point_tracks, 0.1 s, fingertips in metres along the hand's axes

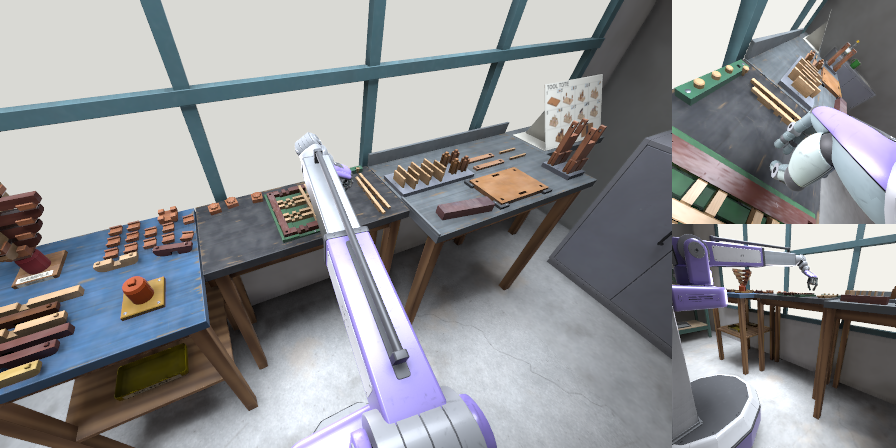R 13 -127 1023, 0 73 68, 92 -26 28, 18, tips 15 31 122, 24 64 123, 7 64 123, -8 31 78, -18 32 70. Base. Camera 1487, 0 -73 -68
0: (338.9, 159.7, 0.942)
1: (333.7, 189.7, 1.018)
2: (343.1, 187.4, 1.029)
3 thumb: (0.015, 0.031, 0.122)
4 index: (0.024, 0.064, 0.123)
5 middle: (0.007, 0.064, 0.123)
6 ring: (-0.008, 0.031, 0.078)
7 little: (-0.018, 0.032, 0.070)
base: (0.000, 0.000, 0.000)

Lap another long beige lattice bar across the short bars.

0: (356.3, 157.0, 0.956)
1: (350.2, 186.7, 1.033)
2: (359.3, 184.5, 1.043)
5 middle: (0.007, 0.063, 0.123)
6 ring: (-0.008, 0.032, 0.078)
7 little: (-0.018, 0.032, 0.071)
